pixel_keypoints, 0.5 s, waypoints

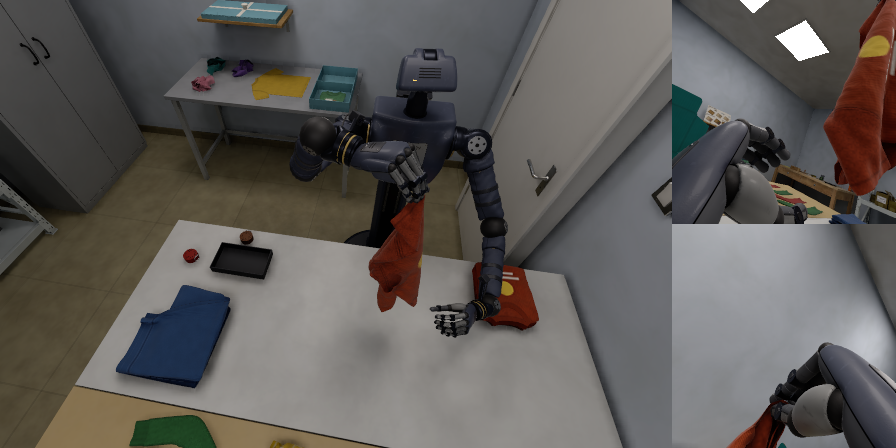R 158 -65 578, 65 71 26, 56 -22 -80, 0, tips 14 41 125, 21 51 126, 2 47 125, -13 47 121, -28 48 109. L 311 277 953, -100 0 8, 8 -16 98, 50, tips 15 -14 124, 21 -79 125, 4 -79 125, -12 -80 121, -27 -81 109. Base. Camera 1908, 2 -63 -78

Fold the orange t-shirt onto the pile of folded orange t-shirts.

R540376498578446507587440509t506535482i498479490m503491495r500500500l500500500 L639648466596634480600646468t500500500i500501500m500500500r500500500
